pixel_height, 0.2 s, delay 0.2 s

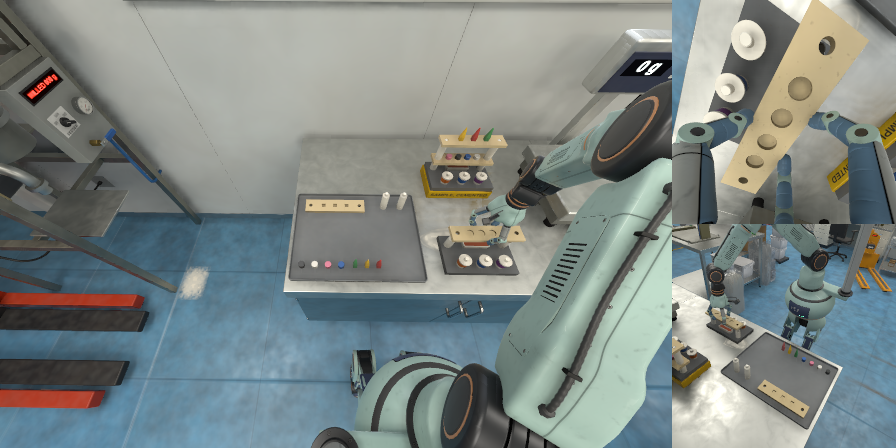R 489 674 390, 0 100 0, 1 0 100, 66, tips 0 -45 147, 33 20 146, -34 20 146. Base. Camera 782, 0 86 52, 100 0 0

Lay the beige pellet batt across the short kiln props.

R485228105500500500485t500518496i496487498m505487497 B500500500
